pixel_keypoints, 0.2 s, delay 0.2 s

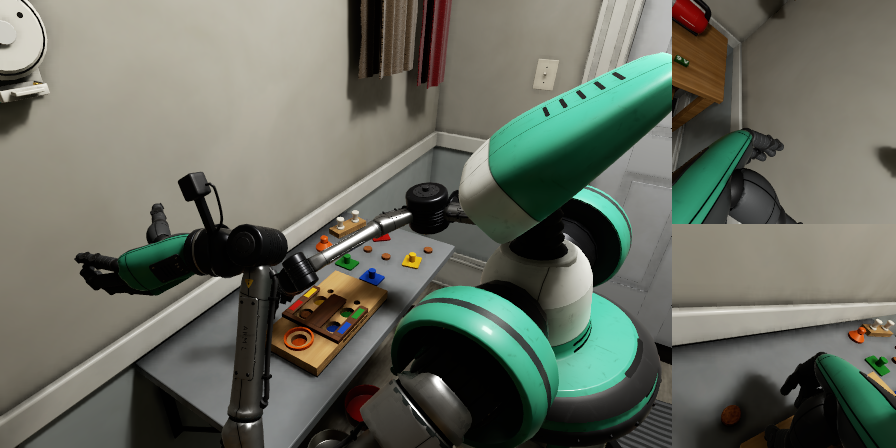R -161 208 1050, -30 85 43, -16 -49 86, 24, tips 15 20 124, 15 74 125, 6 43 74, -9 40 65, -21 39 59. L -299 16 612, -66 -34 68, 69 -62 37, 96, tips 15 12 123, 21 -106 124, 4 -106 125, -13 -107 122, -28 -104 102. Base. Camera 771, -1 -87 -50

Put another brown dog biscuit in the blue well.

R429586509418655502413639499t500500500i500500500m500500500r500501501l500500501 L320567500322478500251555500 B500500500
